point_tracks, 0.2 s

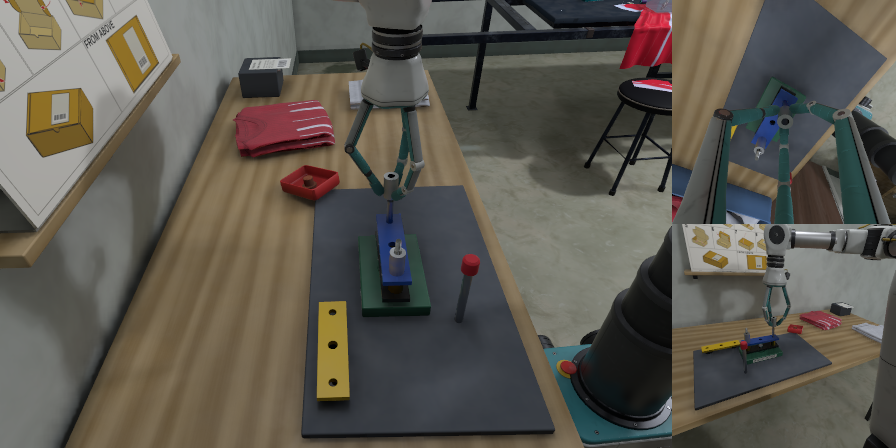R 81 -54 674, 4 77 64, 100 -3 -3, 17, tips 0 -14 199, 15 8 199, -12 7 199. Camera 542, -4 -77 -64
0: (392.4, 113.7, 0.597)
1: (376.8, 187.8, 0.675)
2: (401.3, 187.0, 0.674)
3: (0.000, -0.014, 0.199)
4: (0.015, 0.008, 0.199)
5: (-0.012, 0.007, 0.199)

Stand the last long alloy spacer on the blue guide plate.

0: (391.6, 135.5, 0.617)
1: (381.3, 204.9, 0.694)
2: (395.6, 204.4, 0.694)
3: (0.000, -0.010, 0.198)
4: (0.007, 0.003, 0.197)
5: (-0.006, 0.004, 0.197)
